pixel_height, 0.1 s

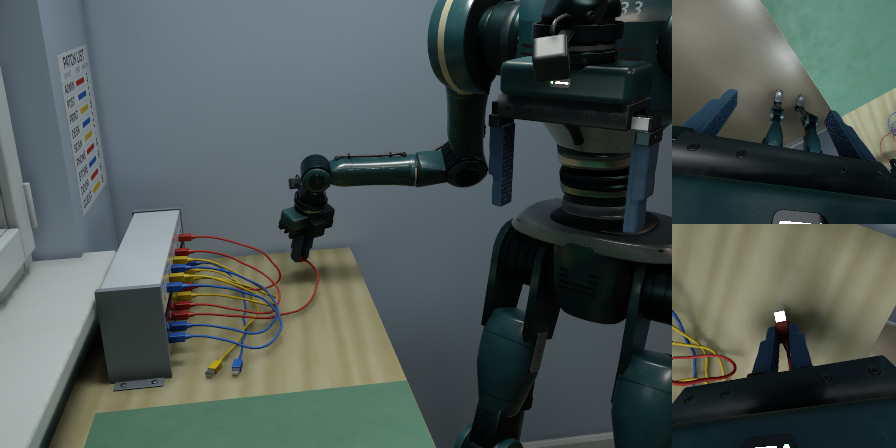R -99 560 1407, -22 94 26, 77 0 64, 14. L 191 188 573, 0 100 0, -73 0 68, 110. Base. Camera 615, -1 33 94, 100 4 0

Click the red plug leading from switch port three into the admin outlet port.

R308260059500488500486 L563202426 B500500500
